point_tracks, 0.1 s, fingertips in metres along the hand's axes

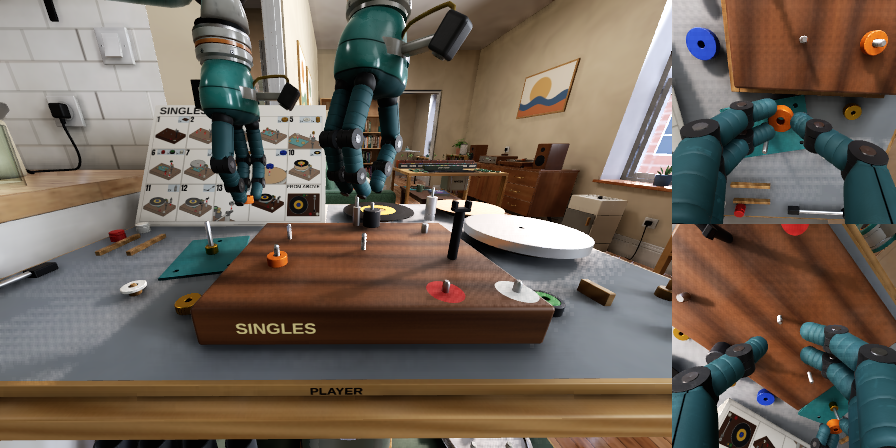R 35 -50 254, -3 96 29, -67 20 -72, 27, tips 0 -22 146, 12 21 147, -12 21 147. L -128 -45 310, 0 94 33, 0 33 -94, 11, tips 0 14 145, 12 -14 147, -12 -15 147. Base. Head 0 19. Camera 179, 0 -95 -32
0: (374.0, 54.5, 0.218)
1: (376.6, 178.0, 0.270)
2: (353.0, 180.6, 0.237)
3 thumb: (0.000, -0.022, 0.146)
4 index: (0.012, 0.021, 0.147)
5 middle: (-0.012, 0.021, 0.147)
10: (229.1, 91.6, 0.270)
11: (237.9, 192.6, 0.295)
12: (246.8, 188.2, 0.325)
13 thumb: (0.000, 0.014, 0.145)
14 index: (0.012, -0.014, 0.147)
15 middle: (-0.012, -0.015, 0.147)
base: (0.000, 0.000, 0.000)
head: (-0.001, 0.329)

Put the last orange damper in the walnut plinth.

0: (417.4, 60.7, 0.234)
1: (408.5, 176.0, 0.289)
2: (400.4, 179.0, 0.249)
3 thumb: (0.000, -0.023, 0.146)
4 index: (0.012, 0.022, 0.147)
10: (253.5, 82.8, 0.255)
11: (262.6, 189.2, 0.284)
12: (267.2, 186.5, 0.303)
13 thumb: (0.000, 0.006, 0.143)
14 index: (0.012, -0.009, 0.145)
15 middle: (-0.012, -0.008, 0.145)
